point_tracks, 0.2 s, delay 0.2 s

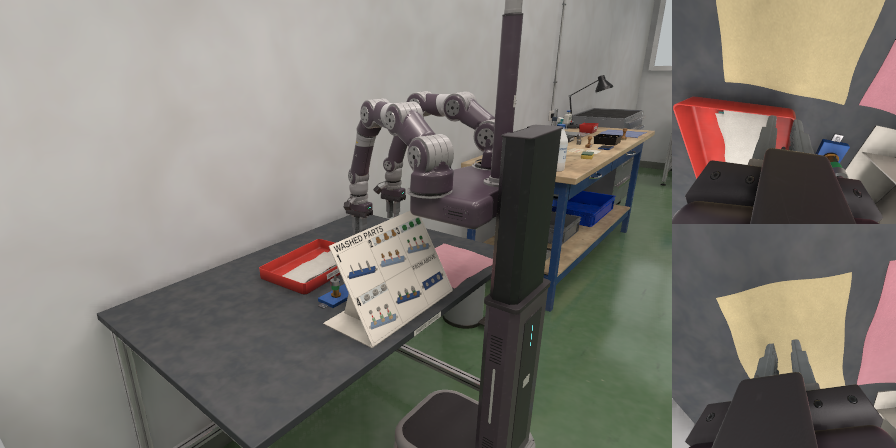R 242 -36 1976, 5 94 35, 75 20 -63, 22. L 92 31 1805, 4 94 34, 75 20 -64, 22. Base. Camera 761, -4 -94 -34
0: (392.1, 187.2, 1.934)
1: (388.1, 213.7, 1.989)
2: (396.3, 215.5, 1.963)
10: (358.1, 201.4, 1.764)
11: (363.0, 232.3, 1.792)
12: (354.5, 230.0, 1.818)
base: (0.000, 0.000, 0.000)

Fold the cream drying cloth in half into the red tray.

0: (391.8, 187.3, 1.933)
1: (387.9, 213.7, 1.988)
2: (396.1, 215.5, 1.961)
10: (357.7, 201.5, 1.763)
11: (362.7, 232.4, 1.790)
12: (354.2, 230.1, 1.817)
base: (-0.007, -0.056, -0.002)
